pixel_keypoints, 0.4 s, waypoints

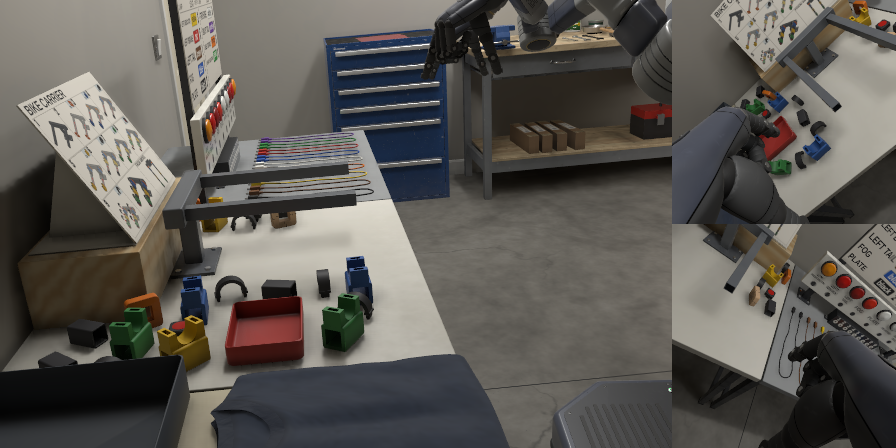R 278 -345 1600, 8 94 34, -99 5 11, 72, tips 15 -12 123, 15 106 124, 6 44 75, -10 40 69, -21 39 61. L 207 -255 1162, 8 94 34, 99 -5 -11, 72, tips 15 12 123, 15 -106 124, 6 -44 75, -10 -40 66, -21 -39 60. Base. Camera 560, -8 -94 -34

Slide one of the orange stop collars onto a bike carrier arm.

R619192500639271500602275500t500500500i500500500m500500500r500500497l500501498 L621157500650266500597272500t500500500i500500500m500500500r500500500l500500500 B527499505
